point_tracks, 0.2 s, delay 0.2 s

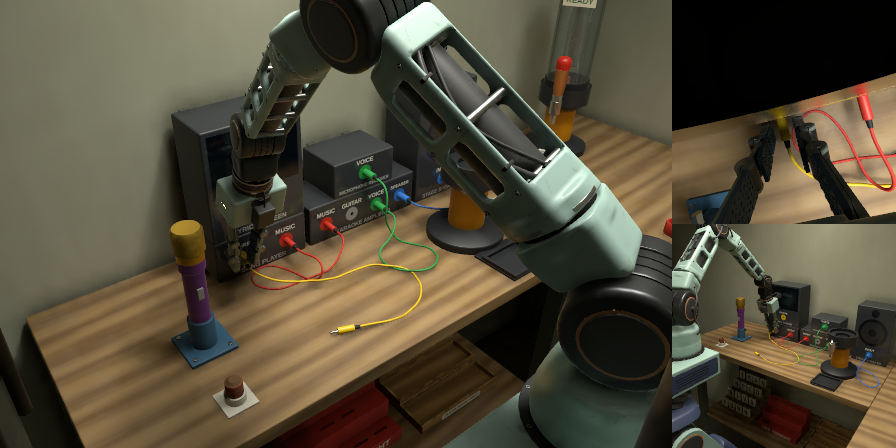R -163 57 1061, -18 67 72, 80 -32 50, 26. Base. Camera 671, -1 -85 -53
0: (248.4, 208.7, 0.975)
1: (232.0, 259.7, 1.050)
2: (254.6, 250.7, 1.073)
base: (0.000, 0.000, 0.000)

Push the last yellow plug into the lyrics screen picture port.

0: (258.8, 193.7, 0.941)
1: (239.1, 249.0, 1.013)
2: (263.0, 238.2, 1.040)
